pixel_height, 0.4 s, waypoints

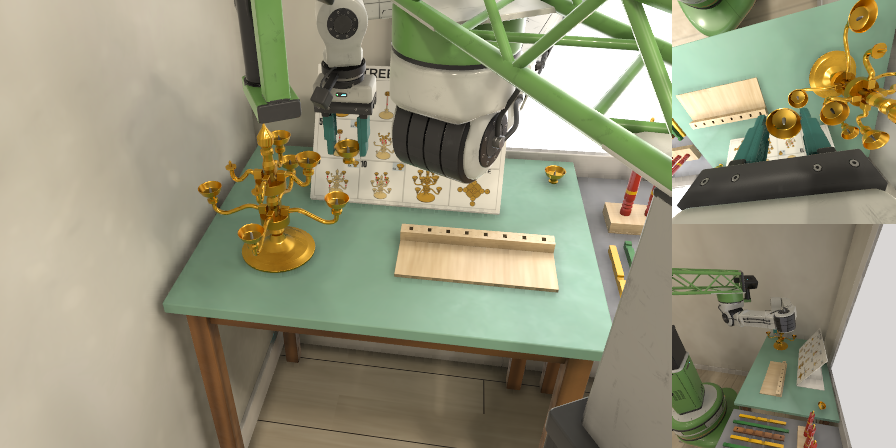R 0 501 916, 2 100 4, -98 1 22, 44. Base. Camera 765, -2 59 81, 100 4 0

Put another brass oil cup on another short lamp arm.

R276140285496500502490 B500500500
